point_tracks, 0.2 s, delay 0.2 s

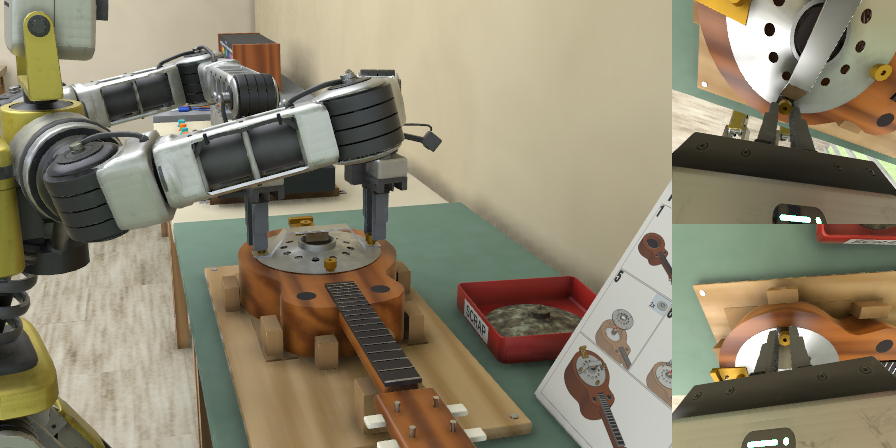R 59 8 1218, 0 95 31, 40 29 -87, 16. L -115 22 1175, 0 95 31, 41 29 -87, 17. Base. Camera 485, 0 -95 -31
0: (375.2, 150.6, 1.180)
1: (368.8, 224.8, 1.233)
2: (379.3, 231.7, 1.202)
10: (254.1, 158.0, 1.138)
11: (260.4, 242.0, 1.159)
12: (252.3, 234.3, 1.191)
base: (0.000, 0.000, 0.000)

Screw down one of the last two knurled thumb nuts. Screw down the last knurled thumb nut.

0: (375.3, 151.4, 1.176)
1: (376.5, 227.3, 1.222)
2: (371.7, 231.2, 1.204)
10: (254.3, 157.2, 1.142)
11: (253.3, 239.1, 1.171)
12: (259.9, 235.0, 1.189)
